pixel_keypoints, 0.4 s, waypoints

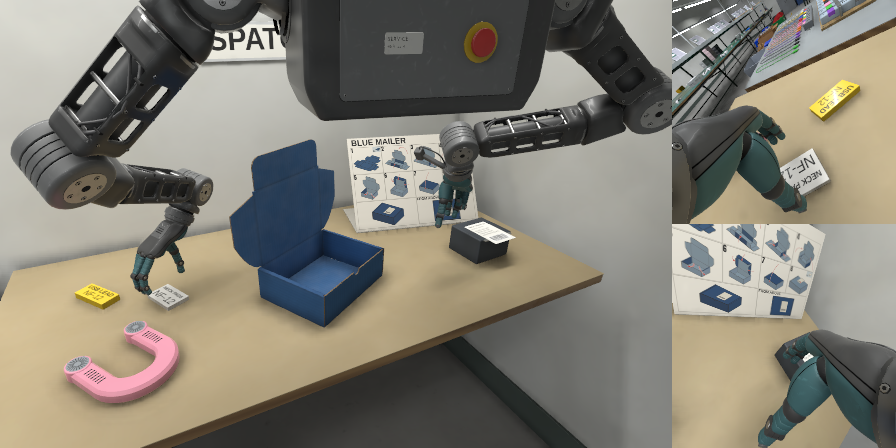R 274 -16 1013, -12 93 34, 50 -24 83, 96, tips 15 -12 123, 24 106 124, 6 106 125, -10 41 66. L -405 123 940, -1 90 43, 59 -34 73, 85, tips 15 3 125, 21 -97 126, 4 -97 125, -13 -97 121. Base. Camera 577, 0 -90 -43

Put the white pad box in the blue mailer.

R618419500t500500500i500500501m500500500r500500500 L322540522349591518312621525t500500500i500501500m500499500r500500500 B500500500
